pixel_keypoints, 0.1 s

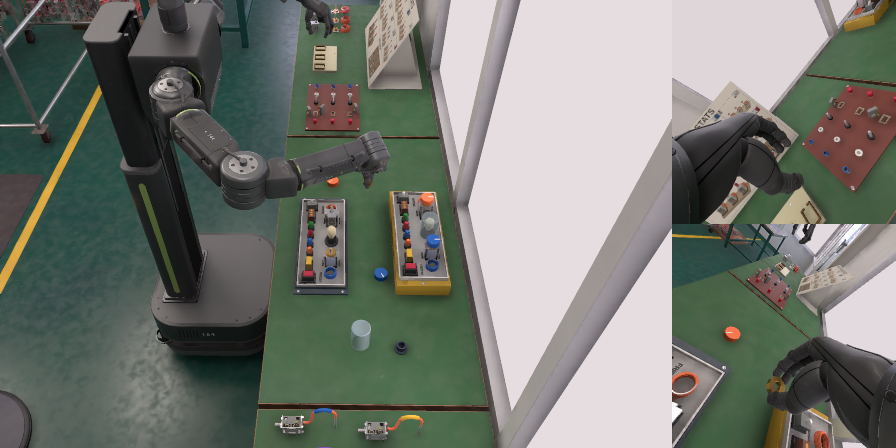R 83 -114 1445, 1 68 73, 17 -72 67, 17, tips 13 21 105, 21 51 106, 6 51 106, -8 35 47, -18 35 43. L -55 -607 1784, -1 68 73, -96 -20 17, 36, tips 13 -15 105, 20 -64 106, 6 -64 105, -9 -34 55, -18 -33 50. Base. Camera 1090, 1 -68 -74

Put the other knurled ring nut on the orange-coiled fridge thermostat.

R510393484510452489508442482t502514496i498493498m499494498r500500500l501499501 L481159500472211500491215499t499501500r500500500l500500500 B500500500
